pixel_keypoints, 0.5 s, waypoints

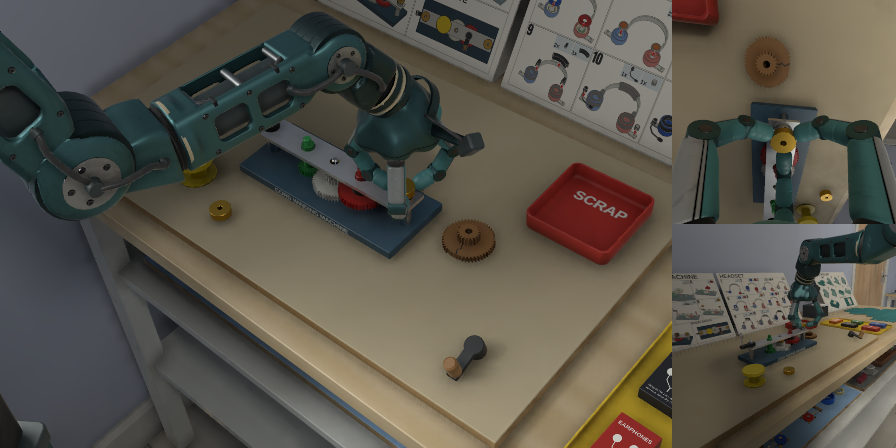R 77 -33 1155, 10 68 72, -91 35 -21, 26, tips 0 -22 136, 18 10 136, -18 10 135. Base. Camera 894, -9 -68 -72

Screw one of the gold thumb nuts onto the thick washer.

R560337500575459492554451509t500512494i485491490m515491490 B500500500
